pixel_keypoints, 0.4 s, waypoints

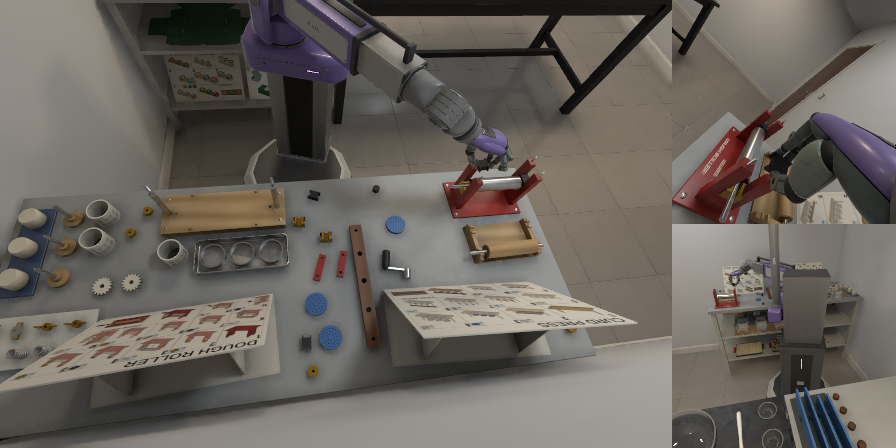R 387 -162 827, 21 55 81, 98 -12 -17, 20, tips 15 28 122, 21 62 123, 4 64 123, -13 83 120, -28 84 106. Base. Camera 1705, 7 -43 -90

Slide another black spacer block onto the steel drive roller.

R649363534635415528644414533t501506498i500497499m500498500r500500500l500500500 B500500500
